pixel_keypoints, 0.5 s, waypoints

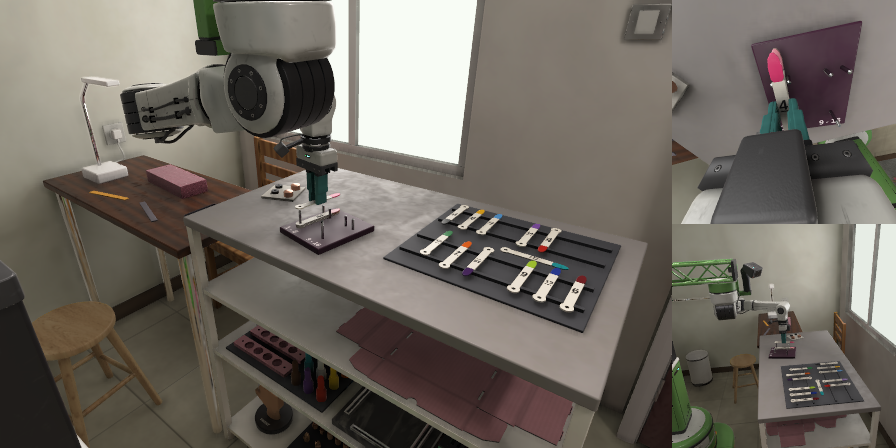R -44 -64 1038, 1 90 44, 66 32 -68, 15. Base. Camera 1321, -1 -90 -44

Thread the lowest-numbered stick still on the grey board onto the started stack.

R479392504477462502484466507 B500500500
